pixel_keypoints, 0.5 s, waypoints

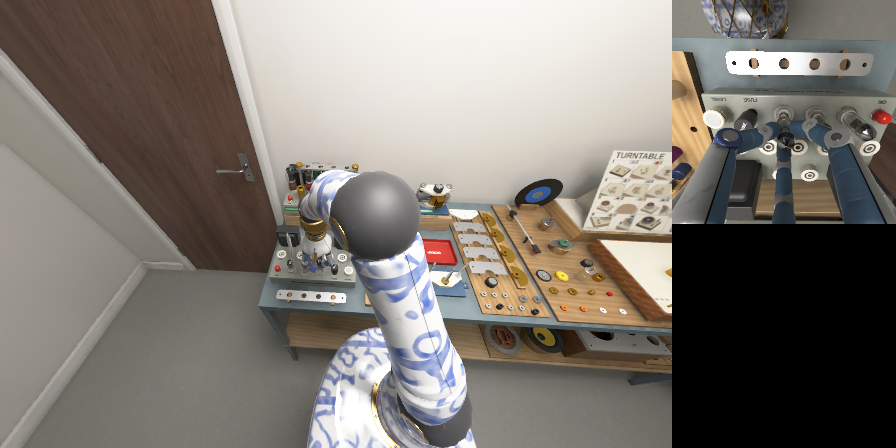R -56 128 741, 0 67 74, -84 -40 36, 13, tips 0 -13 145, 13 8 146, -13 8 145. Base. Head 3 48. Camera 1613, 0 -67 -74

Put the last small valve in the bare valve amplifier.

R480528511487564508477556513t500525483i468481472m533483474 B500500500
